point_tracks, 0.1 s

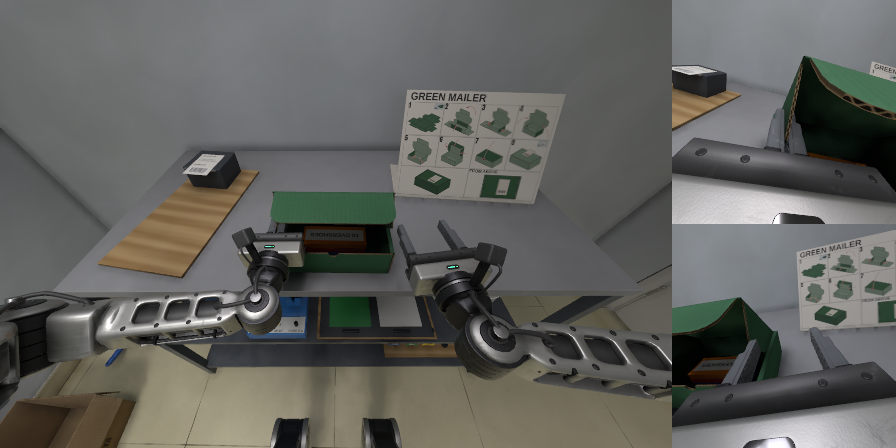R 166 11 430, -10 -67 74, 99 -12 2, 70. L -118 -22 486, -1 -74 68, 100 -2 -1, 3. Base. Head 0 46. Camera 453, 0 -70 -72
0: (451.6, 282.9, 0.341)
1: (398.4, 231.6, 0.429)
2: (444.6, 226.2, 0.431)
10: (270.3, 259.8, 0.405)
11: (286.0, 212.8, 0.486)
12: (275.6, 213.1, 0.486)
base: (0.000, 0.000, 0.000)
head: (-0.001, 0.799)

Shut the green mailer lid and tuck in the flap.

0: (471.4, 250.0, 0.343)
1: (404.1, 218.3, 0.434)
2: (445.4, 204.5, 0.444)
10: (270.4, 259.9, 0.405)
11: (285.4, 212.9, 0.486)
12: (276.2, 213.1, 0.486)
head: (0.002, 0.797)
